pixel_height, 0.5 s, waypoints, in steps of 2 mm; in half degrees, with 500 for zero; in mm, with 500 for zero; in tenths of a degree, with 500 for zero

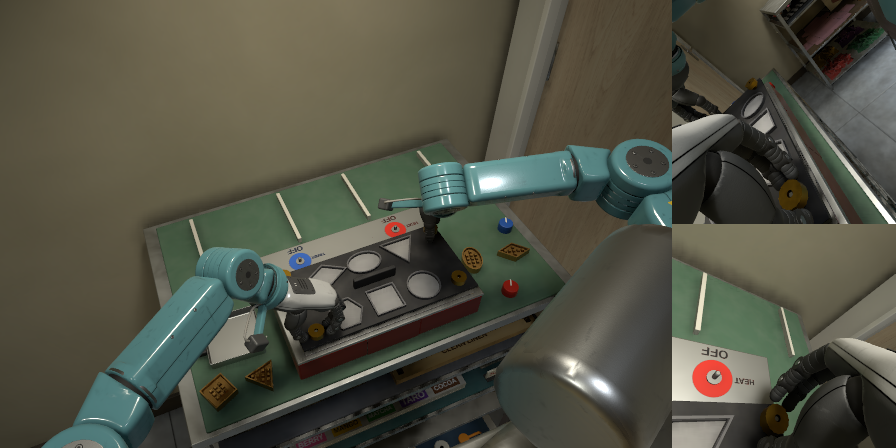R 153 747 683, 0 100 0, 27 0 96, 33, tips 12 23 124, 24 71 125, 7 72 125. L -57 750 465, 0 100 0, -90 0 -43, 29, tips 15 -25 124, 24 -69 125, 6 -69 126. Base. Camera 1683, -2 73 68, 100 3 0

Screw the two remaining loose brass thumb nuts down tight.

R431219481500485501501t503499500i500501500m499499500 L314316482500486500505t500503500i500498500m500497500 B500500500
